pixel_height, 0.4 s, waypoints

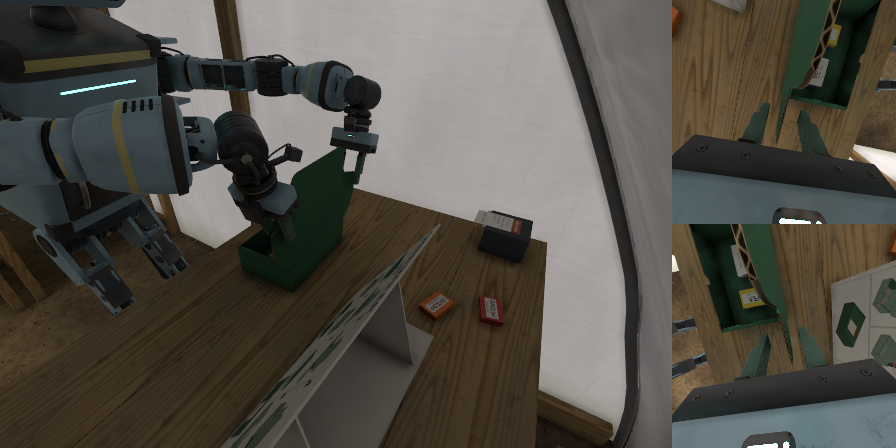R -107 350 494, 15 95 28, 88 0 -48, 40. L 35 350 741, -15 95 -26, -87 0 50, 40. Base. Camera 544, 1 56 83, 100 -1 0

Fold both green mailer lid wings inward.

R278231192500500500460 L347177192500500500460
